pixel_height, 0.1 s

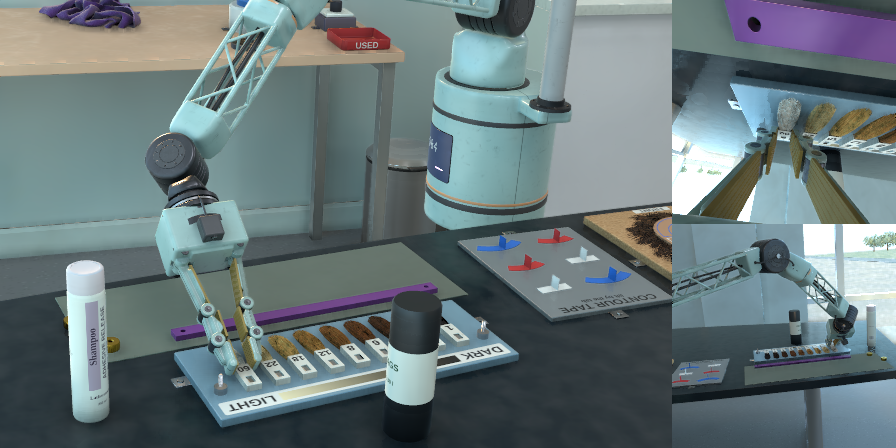R -100 797 1388, 36 58 -73, 90 0 44, 23. Camera 839, 2 39 92, 100 -5 0

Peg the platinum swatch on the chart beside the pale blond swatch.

R238354039500500500505
